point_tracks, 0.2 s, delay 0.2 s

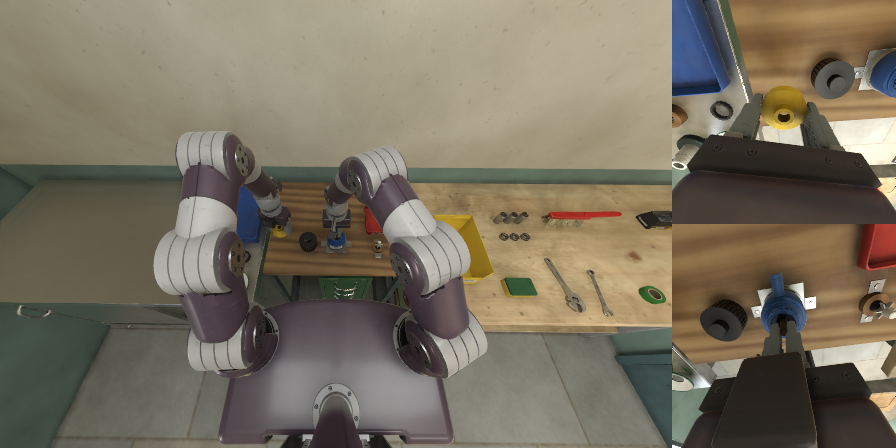R 2 34 855, -1 54 84, 100 0 1, 11. L -207 19 831, 0 54 84, 96 24 -15, 58. Base. Head 0 57. Camera 834, 0 -54 -84
0: (335.7, 213.8, 0.754)
1: (331.5, 231.9, 0.855)
2: (339.5, 231.9, 0.855)
10: (271.6, 208.9, 0.730)
11: (288.9, 230.7, 0.825)
12: (269.6, 225.6, 0.837)
base: (0.000, 0.000, 0.000)
head: (0.001, 1.000)

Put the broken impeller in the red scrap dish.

0: (340.5, 204.1, 0.722)
1: (336.9, 224.2, 0.823)
2: (342.4, 224.1, 0.823)
10: (271.6, 208.9, 0.730)
11: (287.6, 230.3, 0.826)
12: (271.0, 226.0, 0.836)
